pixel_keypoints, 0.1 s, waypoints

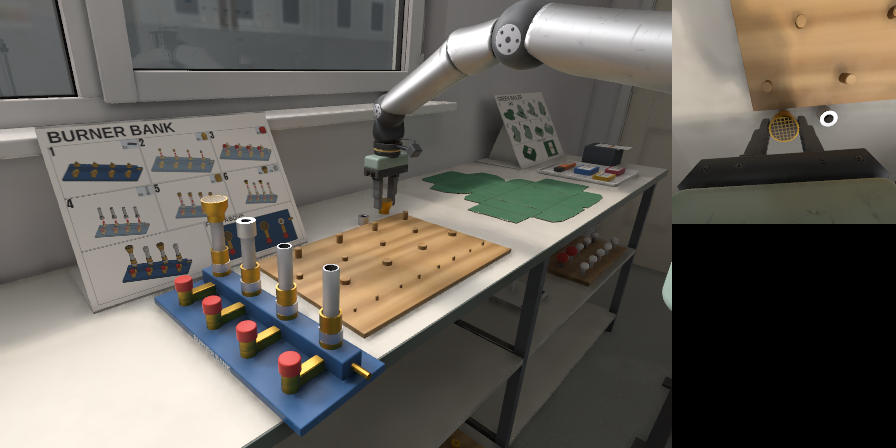R 122 -55 1017, -1 93 36, -75 23 -62, 39. Base. Camera 358, 1 -93 -36

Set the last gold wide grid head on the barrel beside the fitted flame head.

R545358438549433438535437443 B500500500
